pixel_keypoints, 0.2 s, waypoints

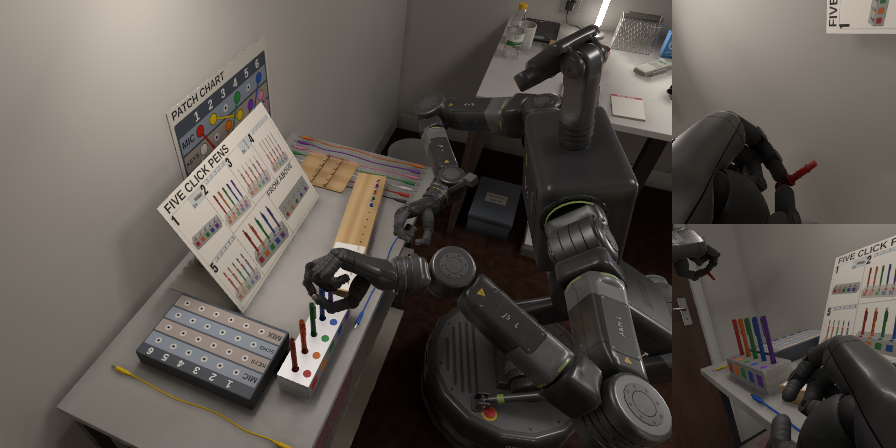R 174 50 1150, -16 94 -31, -88 -28 -39, 4, tips 17 33 106, 18 61 108, 6 43 74, -10 40 66, -21 39 60. L -41 121 787, -77 63 -8, 63 77 -9, 0, tips 18 -38 106, 19 -56 107, 7 -44 67, -10 -42 60, -22 -40 54. Base. Camera 1695, 0 -71 -70

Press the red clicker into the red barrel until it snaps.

R580459500t500500500i500500500m500501500r500499500l500500500 L538555503476621500470605503t501497499i501503499m500500498r500500499l501499499 B500500500
